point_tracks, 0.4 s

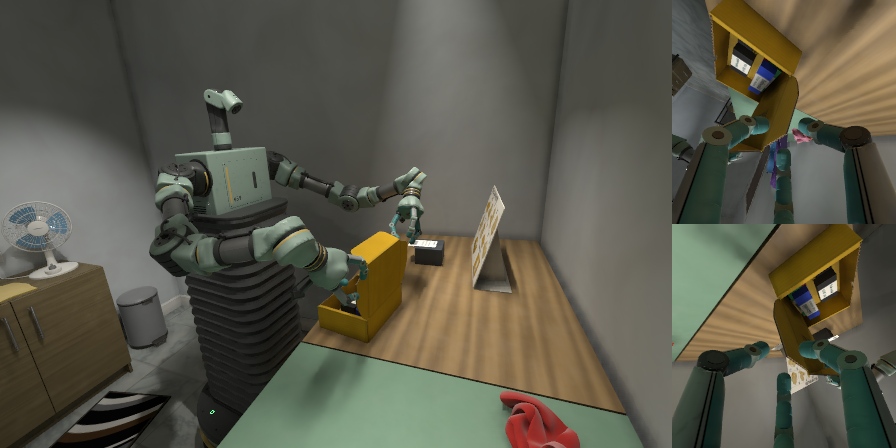R 41 144 744, 54 48 69, -6 -80 60, 40, tips 0 -28 147, 24 14 146, -24 14 146. L 235 44 1037, -22 87 -45, 77 44 47, 39, tips 0 27 146, 24 -14 147, -24 -14 146. Base. Camera 561, -7 -96 -28
0: (323.9, 264.1, 0.661)
1: (353.4, 295.2, 0.726)
2: (351.1, 272.2, 0.762)
3: (0.000, -0.028, 0.147)
4: (0.024, 0.014, 0.146)
5: (-0.024, 0.014, 0.146)
10: (409.5, 205.8, 1.090)
11: (411.2, 239.7, 1.050)
12: (399.5, 232.3, 1.023)
13: (0.000, 0.027, 0.146)
14: (0.024, -0.014, 0.147)
15: (-0.024, -0.014, 0.146)
base: (0.000, 0.000, 0.000)

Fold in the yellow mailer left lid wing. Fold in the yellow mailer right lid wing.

0: (336.7, 271.6, 0.691)
1: (362.5, 299.7, 0.760)
2: (361.1, 279.9, 0.790)
3: (0.000, -0.023, 0.147)
4: (0.021, 0.012, 0.146)
5: (-0.021, 0.012, 0.146)
10: (412.2, 216.6, 1.064)
11: (411.7, 251.6, 1.026)
12: (401.3, 245.0, 1.001)
13: (0.000, 0.024, 0.146)
14: (0.020, -0.012, 0.147)
15: (-0.021, -0.012, 0.146)
